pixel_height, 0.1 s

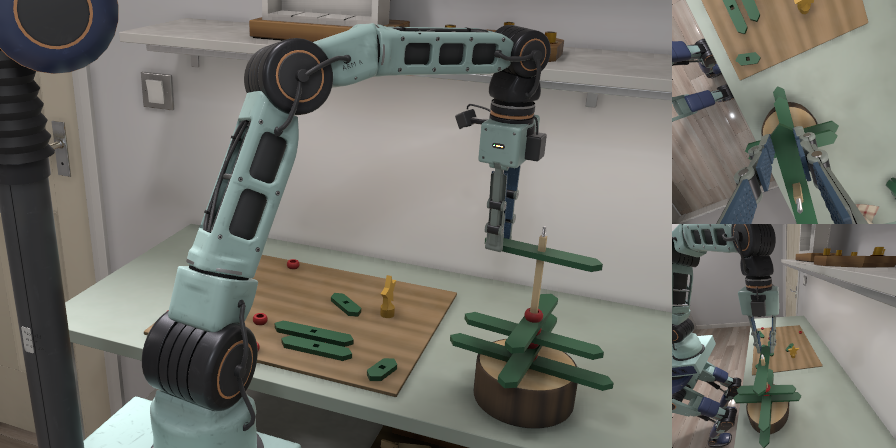R 261 463 1106, 0 100 0, 51 0 86, 29. Base. Camera 746, 1 38 93, 100 -2 0

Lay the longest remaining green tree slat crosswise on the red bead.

R496256242500500500491
